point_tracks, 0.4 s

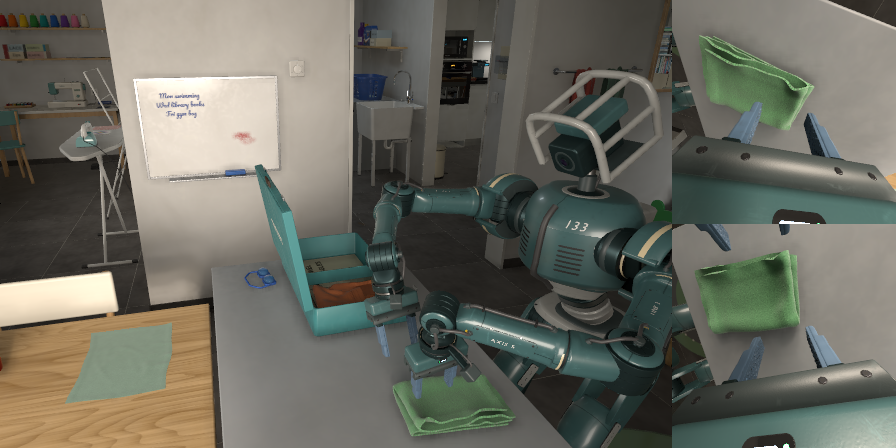R 143 272 1074, 20 97 16, -94 24 -25, 60. L 194 322 961, 6 80 59, -94 25 -24, 60. Base. Camera 1550, 0 -93 -36
0: (389.1, 294.1, 1.055)
1: (415.0, 339.4, 1.084)
2: (382.8, 350.1, 1.064)
10: (435.7, 345.0, 0.890)
11: (413.9, 390.8, 0.952)
12: (449.6, 377.7, 0.971)
base: (0.000, 0.000, 0.000)

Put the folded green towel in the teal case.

0: (390.3, 308.4, 1.059)
1: (416.9, 354.2, 1.082)
2: (383.4, 363.8, 1.070)
10: (421.9, 356.7, 0.903)
11: (402.3, 399.1, 0.969)
12: (439.1, 387.8, 0.982)
